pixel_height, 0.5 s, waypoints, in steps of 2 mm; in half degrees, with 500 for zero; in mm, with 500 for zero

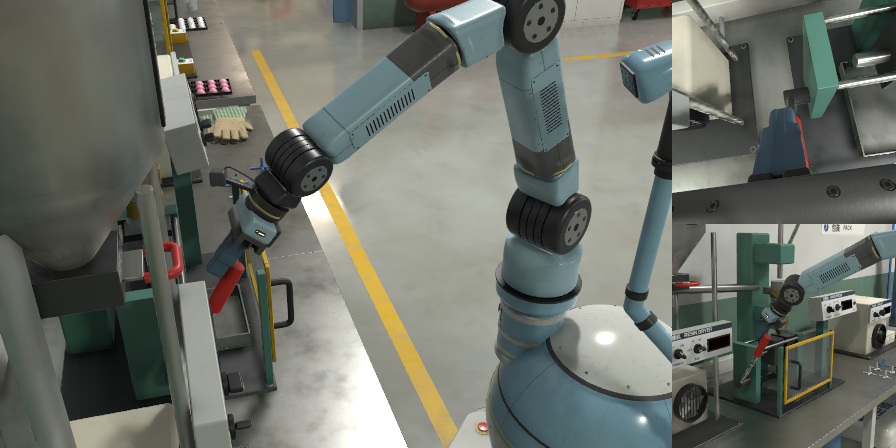R -202 667 967, -62 77 -16, -25 0 97, 0. Camera 1779, -1 52 85, 100 1 0

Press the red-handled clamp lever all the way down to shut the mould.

R262290525500500499501
